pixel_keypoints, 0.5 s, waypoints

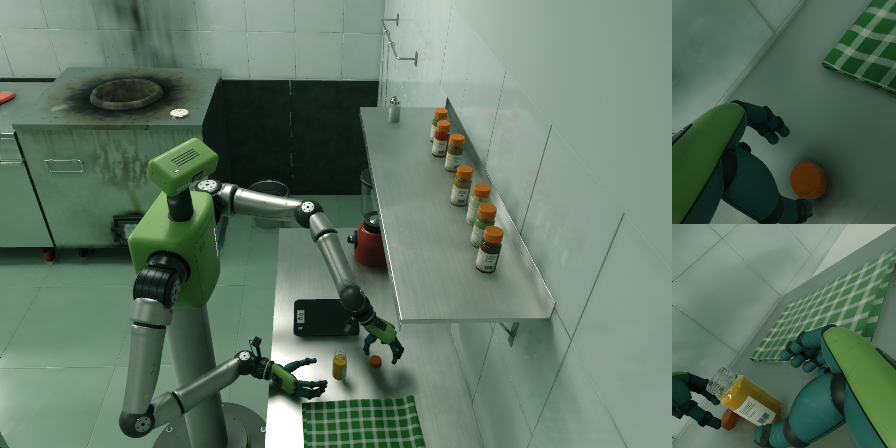R -55 443 1621, 92 -10 37, 36 55 -76, 76, tips 15 2 125, 21 92 126, 4 92 125, -12 93 122, -27 90 109. L 140 408 1691, -3 81 58, -96 -19 22, 71, tips 15 -4 124, 24 -90 126, 6 -90 125, -10 -40 66, -22 -39 59. Camera 2262, 3 -81 -59

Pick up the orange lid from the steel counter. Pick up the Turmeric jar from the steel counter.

R456720506489692503499724508t500505500i500495500m500491500r500491500l499496501 L542658504528693503551702505t500491500i500507500m500509500r500500499l501500500
